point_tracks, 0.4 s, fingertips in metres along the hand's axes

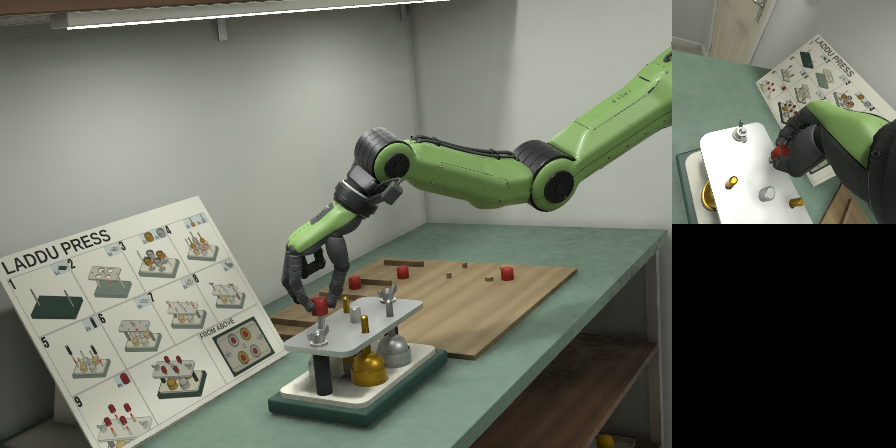R -24 107 1330, 6 97 23, -99 8 -7, 15, tips 15 31 124, 24 61 125, 6 62 125, -10 43 55. Base. Camera 521, -10 -97 -21
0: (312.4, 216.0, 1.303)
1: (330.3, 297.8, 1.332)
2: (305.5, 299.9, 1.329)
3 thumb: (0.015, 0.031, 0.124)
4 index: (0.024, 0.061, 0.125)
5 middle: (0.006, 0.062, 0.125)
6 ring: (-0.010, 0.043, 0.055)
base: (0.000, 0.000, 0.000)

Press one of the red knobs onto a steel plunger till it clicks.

0: (313.4, 223.7, 1.305)
1: (326.1, 305.6, 1.333)
2: (311.9, 306.9, 1.332)
3 thumb: (0.017, 0.057, 0.114)
4 index: (0.022, 0.049, 0.121)
5 middle: (0.005, 0.046, 0.118)
6 ring: (-0.010, 0.042, 0.056)
